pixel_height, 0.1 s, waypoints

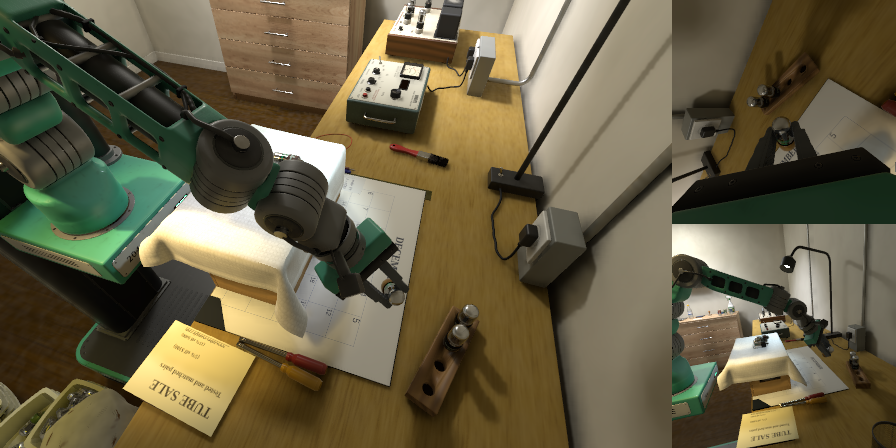R 104 479 255, 57 82 -1, -72 50 -49, 28. Camera 618, 1 76 64, 100 -2 0

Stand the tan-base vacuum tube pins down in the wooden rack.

R419337119453480488494
